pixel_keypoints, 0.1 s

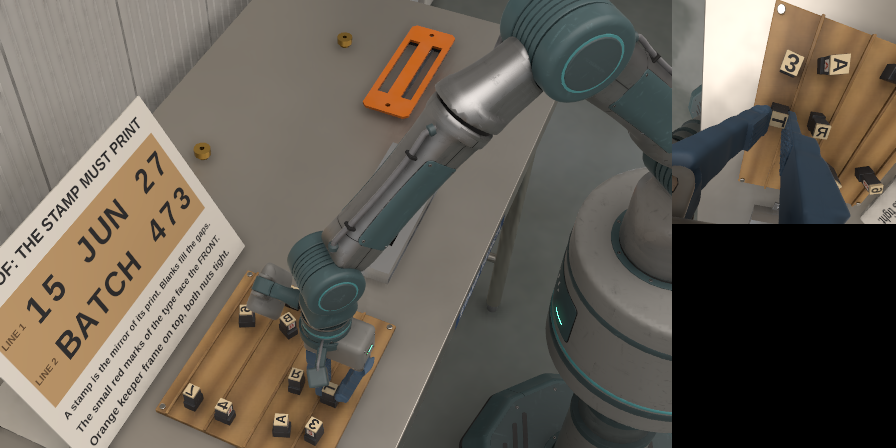R -12 219 1257, 0 65 76, -91 -32 27, 17. Base. Camera 1129, 0 -66 -76

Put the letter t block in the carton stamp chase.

R491645485501727486480714485 B500500500
